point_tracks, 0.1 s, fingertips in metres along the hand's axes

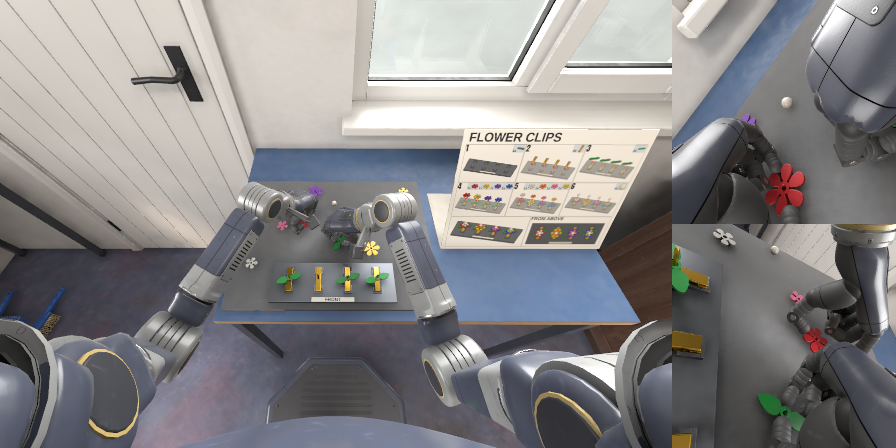R 9 51 716, 1 56 83, -86 -42 28, 3, tips 17 33 106, 18 58 108, 6 43 74, -10 40 66, -21 39 60. L -84 -6 753, 0 55 83, -46 74 -49, 20, tips 17 -22 107, 17 -70 108, 6 -44 74, -10 -40 66, -21 -39 59. Base. Head 0 56. Camera 628, 0 -56 -83
0: (338.7, 216.1, 0.616)
1: (342.2, 243.6, 0.713)
2: (334.8, 239.9, 0.719)
3 thumb: (0.017, 0.033, 0.106)
4 index: (0.018, 0.058, 0.108)
5 middle: (0.006, 0.043, 0.074)
6 ring: (-0.010, 0.040, 0.066)
7 little: (-0.021, 0.039, 0.060)
10: (300.8, 193.4, 0.653)
11: (301.6, 226.0, 0.743)
12: (308.9, 215.7, 0.763)
13 thumb: (0.017, -0.022, 0.107)
14 index: (0.017, -0.070, 0.108)
15 middle: (0.006, -0.044, 0.074)
16 ring: (-0.010, -0.040, 0.066)
17 little: (-0.021, -0.039, 0.059)
base: (0.000, 0.000, 0.000)
head: (0.001, 0.979)

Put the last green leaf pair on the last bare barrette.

0: (339.0, 216.2, 0.617)
1: (342.0, 243.4, 0.714)
2: (335.6, 240.2, 0.719)
3 thumb: (0.018, 0.035, 0.106)
4 index: (0.019, 0.054, 0.108)
10: (300.9, 193.4, 0.653)
11: (301.6, 226.1, 0.743)
12: (309.0, 215.6, 0.763)
13 thumb: (0.016, -0.022, 0.106)
14 index: (0.017, -0.068, 0.107)
16 ring: (-0.010, -0.040, 0.065)
head: (0.002, 0.978)
